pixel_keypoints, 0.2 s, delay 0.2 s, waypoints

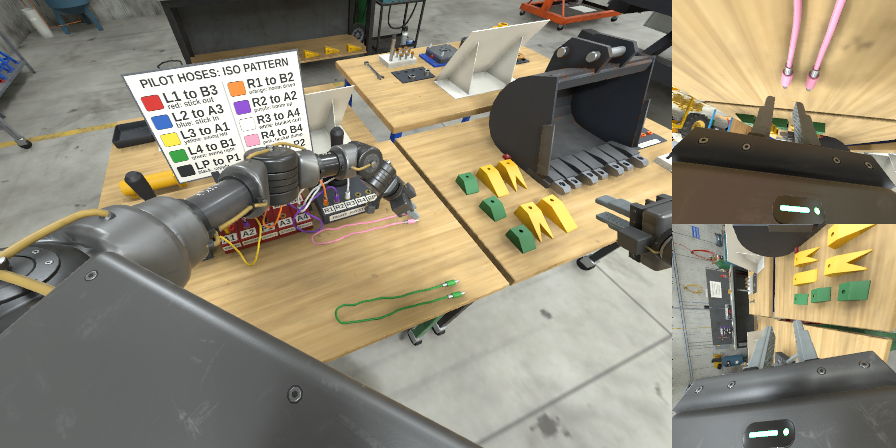R 521 -28 506, 4 -45 89, 42 82 40, 27. L 245 -40 827, 64 42 64, -8 -80 60, 27. Base. Head 25 53. Camera 693, 0 -60 -80

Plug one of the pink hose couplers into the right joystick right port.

R836524500 L554449500572470497576487497 B500500500 E500500
